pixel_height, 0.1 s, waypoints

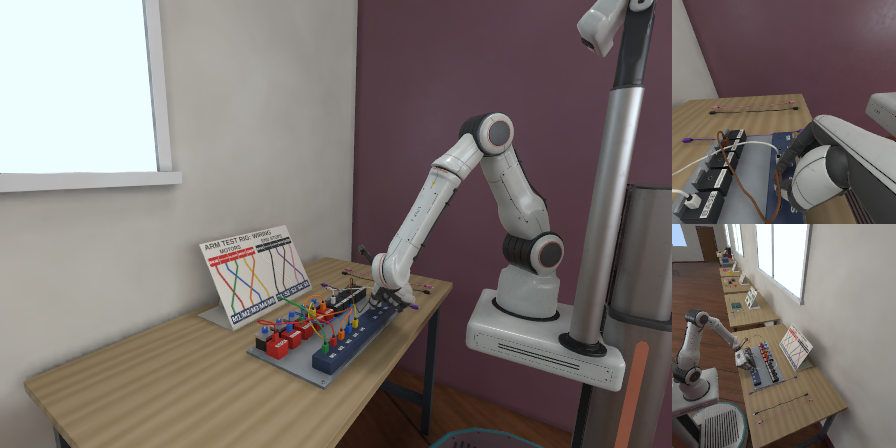R 140 456 988, -38 80 47, 77 0 63, 0, tips 17 53 176, 27 78 178, 9 64 89, -14 62 79, -31 59 72. Base. Camera 533, 0 19 98, 100 -2 0

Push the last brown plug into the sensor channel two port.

R375305069500500500500t505530489i501471487m500500500r500500499l501500501 B500499500
